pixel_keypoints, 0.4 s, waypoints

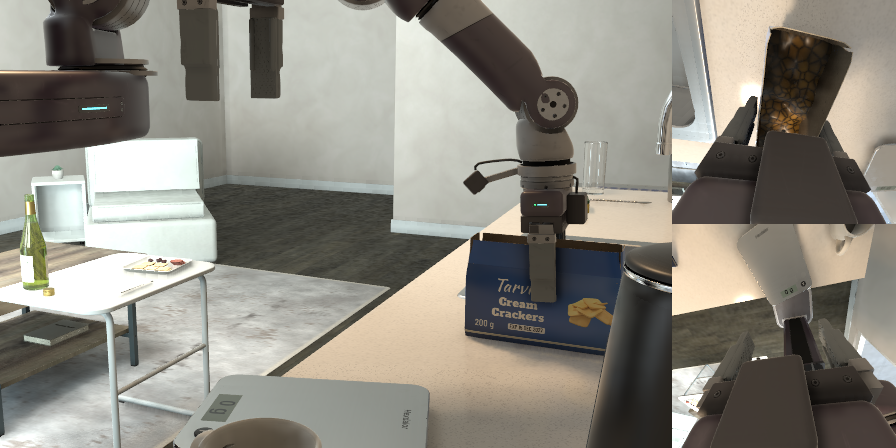R -90 -124 674, 0 98 19, -42 17 -89, 94. L 268 75 945, 6 99 16, -41 17 -90, 72. Camera 327, 0 -98 -19

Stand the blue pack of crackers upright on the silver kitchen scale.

R396111500430293500362294500 L708457501704613501716585501
